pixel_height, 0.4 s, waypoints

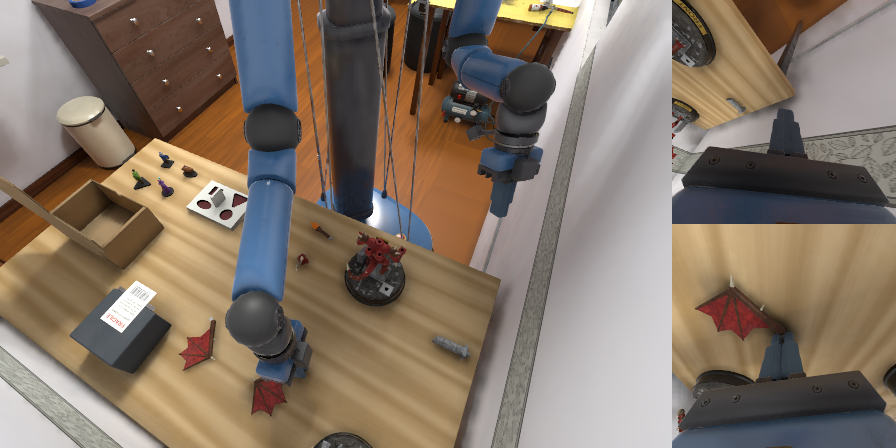R -99 669 126, 15 98 -11, 25 7 97, 5. L 299 533 391, 1 91 -42, 95 12 29, 0. Base. Camera 687, -3 83 56, 100 4 0

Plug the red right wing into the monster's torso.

R297364041499493508495 L498208154500500500501 B500500500
